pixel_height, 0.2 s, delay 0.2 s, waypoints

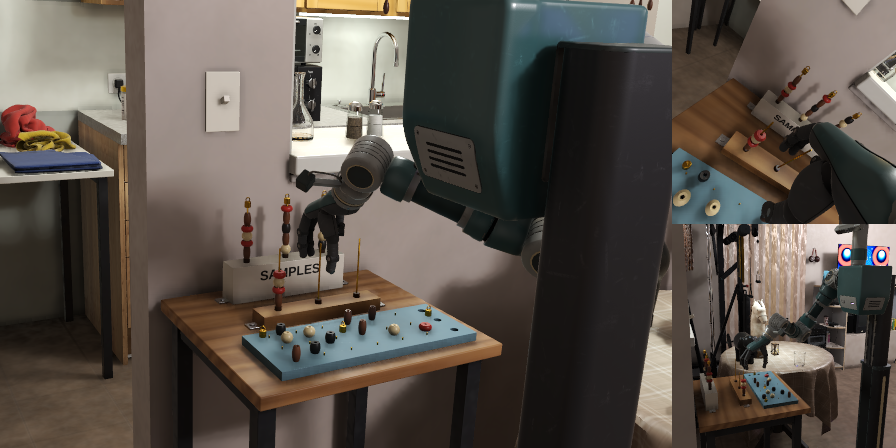R -9 434 1354, -3 100 4, -51 -5 86, 69, tips 15 7 124, 24 88 125, 6 93 125, -10 40 66, -21 39 60. Base. Camera 574, 1 26 96, 100 -5 0

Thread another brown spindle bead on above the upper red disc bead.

R348287085501499500464t500518500i500480500m500480500r500500500l500500500 B500500500
